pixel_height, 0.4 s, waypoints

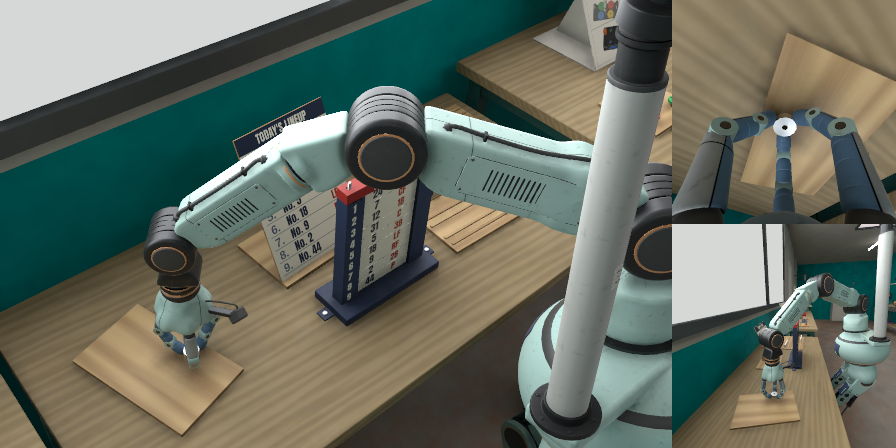R -206 1013 756, 1 100 -1, -69 0 -73, 21, tips 0 -18 146, 17 10 146, -16 9 146. Base. Camera 1036, 2 69 72, 100 -3 0

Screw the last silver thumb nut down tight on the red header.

R191336054500491500486t500503499i493496497m507497497 B499500500
